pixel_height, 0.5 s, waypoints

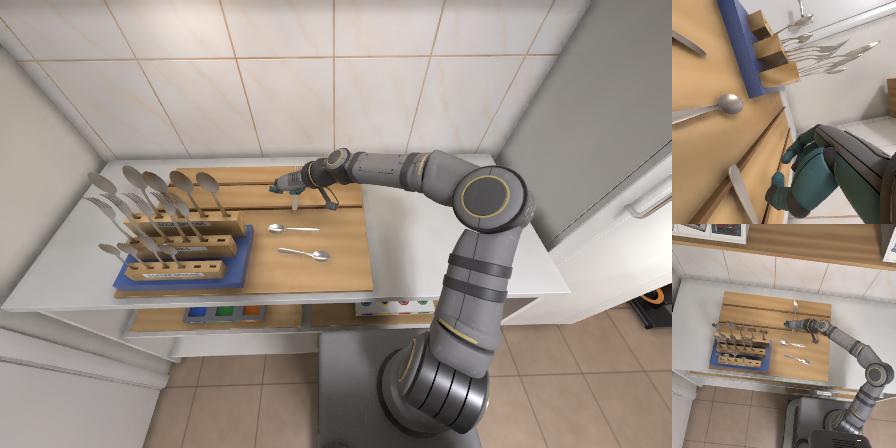R -139 532 508, -28 85 44, -96 -25 -15, 7, tips 15 25 91, 15 53 91, 5 36 62. Base. Head -2 53. Camera 596, 0 80 60, 100 0 0

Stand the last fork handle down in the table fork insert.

R294181041458508465500t500500500i500500500m500500500 B500500500
